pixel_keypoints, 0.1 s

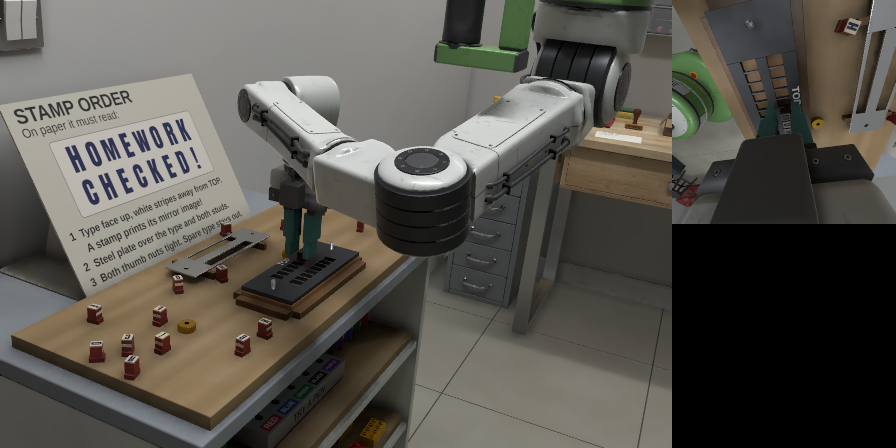R -54 36 1075, -7 93 36, -88 -22 41, 21. Base. Camera 487, 7 -93 -35

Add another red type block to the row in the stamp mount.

R471406500478523500455514501 B500500500
